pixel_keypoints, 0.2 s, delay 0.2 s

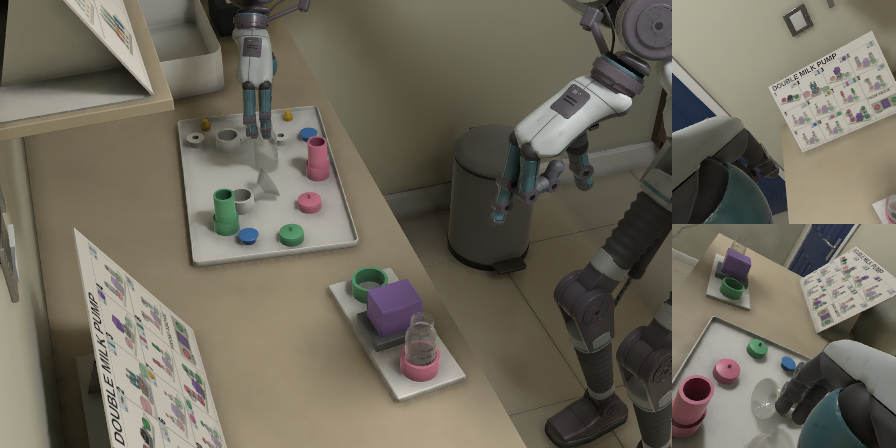R -142 -205 1975, 2 79 62, -9 62 -78, 64, tips 21 16 153, 34 100 155, 9 100 155. L 259 -35 1297, 1 77 63, 87 -32 38, 83, tips 22 14 152, 22 -126 154, 8 -54 93. Base. Camera 1213, -1 -77 -64

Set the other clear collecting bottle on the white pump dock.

R424290516431351516424388514t500500500i500500500m500500500 L714340500734438501669478499t500500500i500496498m500500500 B500500500
